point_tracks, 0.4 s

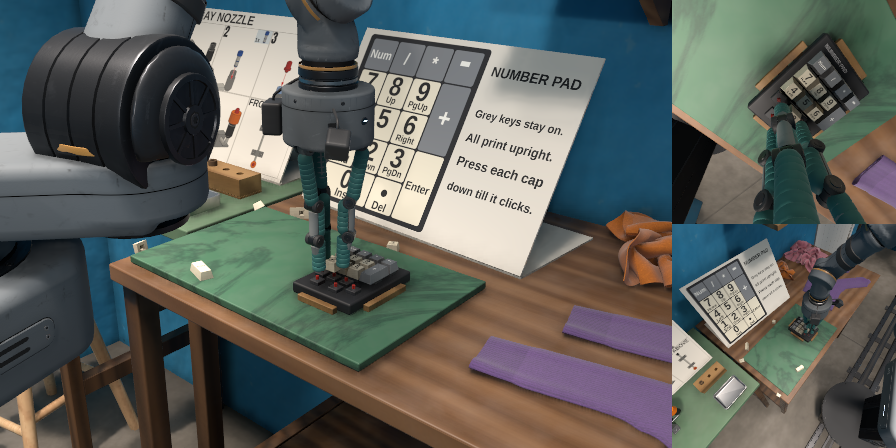R -9 36 855, 0 93 37, 65 -28 70, 18. Camera 1197, 1 -93 -37
0: (327.5, 155.4, 0.810)
1: (316.8, 259.3, 0.842)
2: (338.2, 249.2, 0.869)

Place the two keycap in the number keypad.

0: (327.8, 161.7, 0.813)
1: (317.7, 264.6, 0.846)
2: (337.2, 255.3, 0.870)
